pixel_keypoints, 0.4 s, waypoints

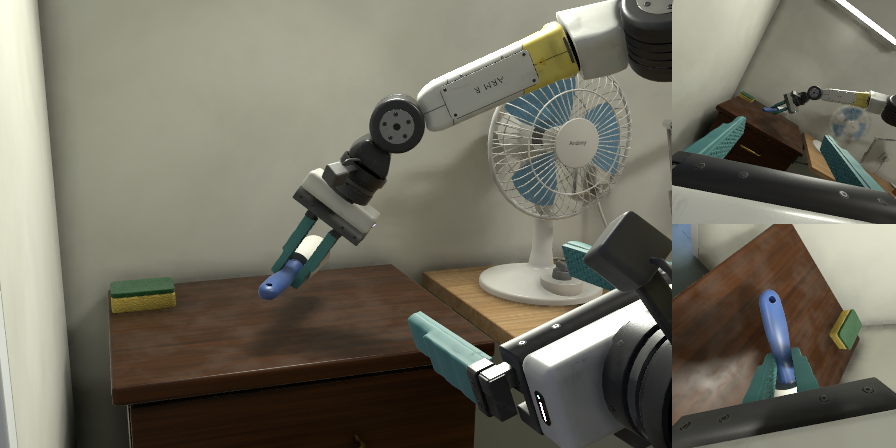R -66 68 1086, -57 78 27, -79 -61 8, 24. L 113 49 505, -30 -15 94, 90 -38 22, 110. Camera 396, 0 -97 -23

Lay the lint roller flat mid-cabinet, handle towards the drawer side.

R502477535460583518449573512 L785692501748551501583667500
